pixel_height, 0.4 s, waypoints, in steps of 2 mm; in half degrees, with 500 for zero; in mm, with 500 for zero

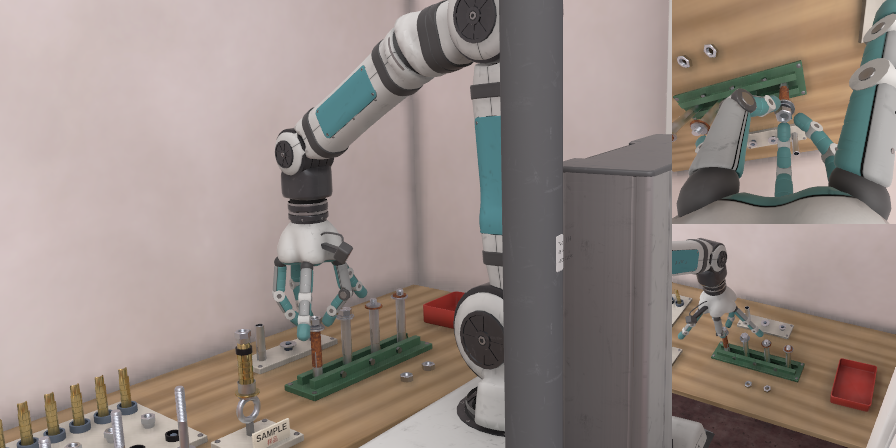R -54 400 1247, 0 100 1, -92 0 40, 26, tips 0 -21 146, 112 -36 130, 12 17 147, -12 17 147, -107 -34 135. Camera 1337, -1 20 98, 100 5 0

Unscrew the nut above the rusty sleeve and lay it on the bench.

R314315468500599500499t500501500i502499498m499500500r500500500l494498495
